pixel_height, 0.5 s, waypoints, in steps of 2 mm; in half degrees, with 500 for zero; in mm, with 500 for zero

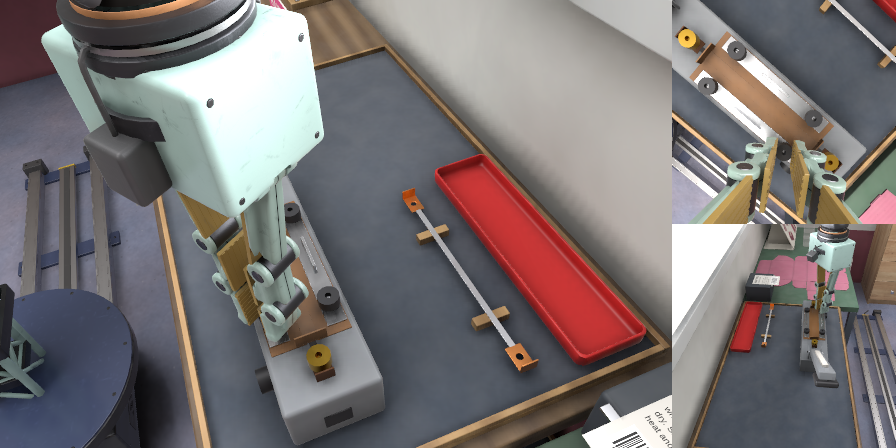R -97 356 256, 0 100 0, 80 0 -60, 17. Camera 1245, -8 72 69, 99 11 0

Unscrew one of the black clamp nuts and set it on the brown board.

R265301445500407500483
